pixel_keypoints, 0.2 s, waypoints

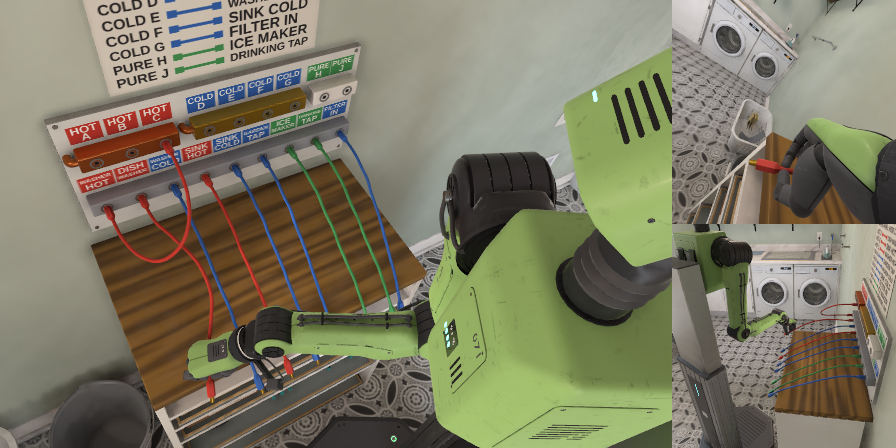R -249 296 996, -24 50 83, -96 2 -29, 0, tips 18 36 107, 19 53 108, 7 45 63, -10 43 55. Base. Camera 1904, 13 -59 -80

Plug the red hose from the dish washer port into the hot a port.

R363665473370709466360707469t501514493i503487492m500500500r500500500 B500500500
